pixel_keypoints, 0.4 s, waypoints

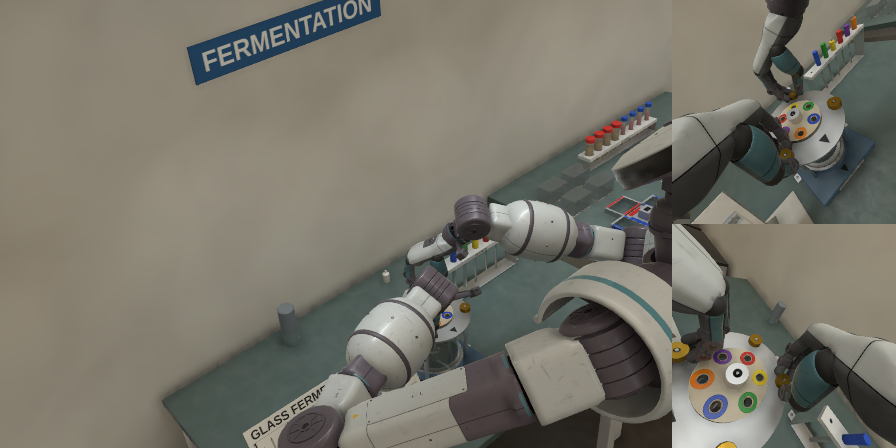R 235 166 1818, 12 82 56, -92 -12 37, 13, tips 15 41 152, 36 74 154, 10 76 154. L 210 260 1680, 11 83 55, 31 50 -81, 16, tips 32 -40 153, 34 -80 155, 8 -73 153. Base. Camera 1378, -12 -82 -55

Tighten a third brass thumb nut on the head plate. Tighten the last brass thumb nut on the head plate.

R587537499593594500586592498t521542479i494479491m498478490 L584599497591666494582646501t494508500i499494500m501490501 B500500500
